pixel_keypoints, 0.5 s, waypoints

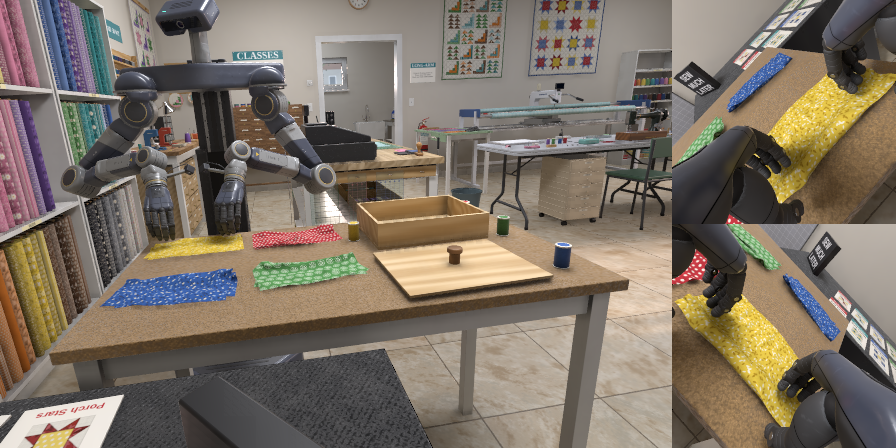R -487 27 1162, 5 96 27, 41 23 -88, 40, tips 15 20 124, 21 75 126, 4 74 125, -13 75 122, -27 77 109. L -323 12 1185, 5 96 27, 10 -27 96, 40, tips 15 -19 124, 21 -74 125, 4 -74 125, -13 -75 122, -28 -77 109. Base. Camera 360, -5 -96 -28

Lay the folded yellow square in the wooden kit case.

R328462513335520504336524510t500500500i500500500m500500500r500500500l500500500 L389456514395511505389517512t500500500i500500500m500499500r500500500l500500500 B500500500
